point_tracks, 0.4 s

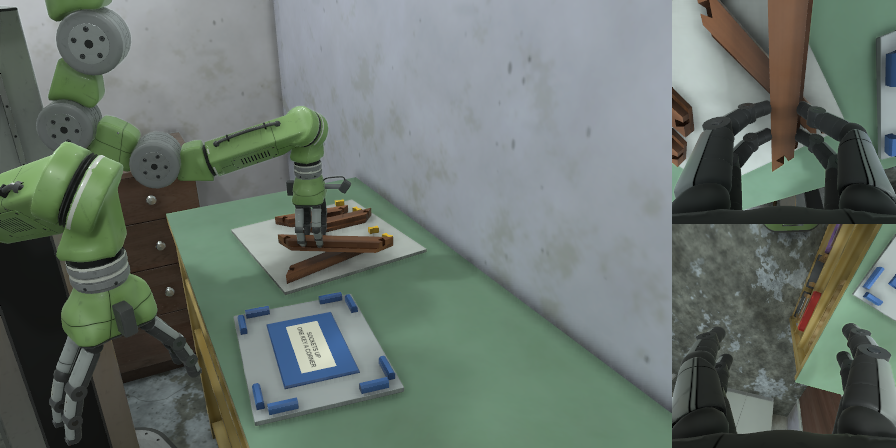R -240 194 680, 5 91 42, 73 -32 61, 126, tips 18 -74 147, 18 74 147, -18 74 147, -18 -74 147. L -52 29 1313, 5 90 43, -13 43 -90, 24, tips 18 20 146, 18 -20 146, -18 -20 146, -18 20 146. Base. Camera 653, -5 -91 -42
0: (106.6, 301.8, 0.630)
1: (65.7, 422.5, 0.636)
2: (184.1, 360.2, 0.725)
3: (0.018, -0.074, 0.147)
4: (0.018, 0.074, 0.147)
5: (-0.018, 0.074, 0.147)
6: (-0.018, -0.074, 0.147)
10: (308.3, 186.5, 1.262)
11: (310.2, 240.6, 1.293)
12: (313.4, 231.8, 1.333)
13: (0.018, 0.020, 0.146)
14: (0.018, -0.020, 0.146)
15: (-0.018, -0.020, 0.146)
16: (-0.018, 0.020, 0.146)
base: (0.000, 0.000, 0.000)

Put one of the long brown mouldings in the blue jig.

0: (106.5, 301.8, 0.630)
1: (65.8, 422.5, 0.636)
2: (184.1, 360.0, 0.725)
10: (316.6, 196.9, 1.204)
11: (317.2, 251.6, 1.242)
12: (323.3, 245.7, 1.265)
13: (0.018, 0.000, 0.137)
14: (0.018, 0.008, 0.133)
15: (-0.018, 0.008, 0.133)
16: (-0.018, -0.007, 0.134)
